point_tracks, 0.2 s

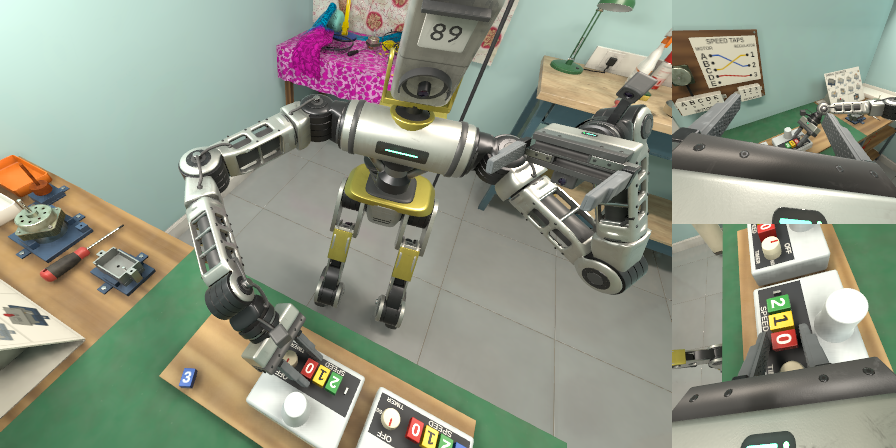R -51 270 571, 59 73 34, -45 65 -61, 41. L 256 -56 385, -83 43 -36, -55 -47 69, 110. Base. Camera 678, 8 -66 -75
0: (265.2, 327.4, 0.531)
1: (315.9, 352.0, 0.590)
2: (299.7, 382.3, 0.552)
10: (586.9, 146.8, 0.429)
11: (490.9, 161.8, 0.430)
12: (595.9, 200.1, 0.340)
base: (0.000, 0.000, 0.000)

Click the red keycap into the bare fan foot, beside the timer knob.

0: (265.3, 327.6, 0.531)
1: (316.4, 350.8, 0.592)
2: (299.0, 383.4, 0.552)
10: (586.8, 147.0, 0.429)
11: (490.9, 162.0, 0.430)
12: (595.8, 200.4, 0.340)
